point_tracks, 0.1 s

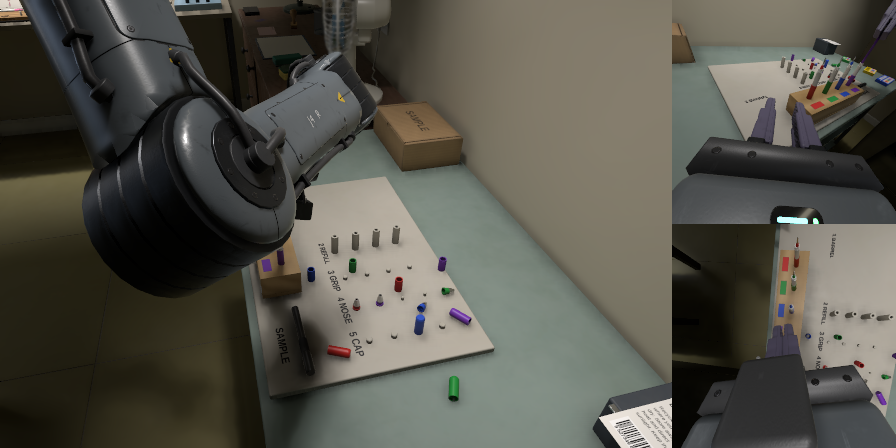R -99 -40 777, -25 43 87, 87 -29 39, 3. L -204 -112 1038, 90 40 -19, -40 55 -74, 26. Base. Camera 1409, 0 -80 -60
0: (285.2, 157.0, 0.672)
1: (266.7, 199.7, 0.772)
2: (280.2, 195.8, 0.782)
10: (192.7, 149.9, 1.061)
11: (233.9, 175.9, 1.021)
12: (245.5, 165.9, 1.055)
base: (0.000, 0.000, 0.000)

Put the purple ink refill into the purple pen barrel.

0: (285.7, 176.5, 0.691)
1: (268.7, 215.4, 0.792)
2: (280.0, 212.0, 0.800)
10: (192.7, 150.0, 1.061)
11: (234.0, 175.9, 1.021)
12: (245.6, 166.0, 1.055)
base: (0.000, 0.000, 0.001)
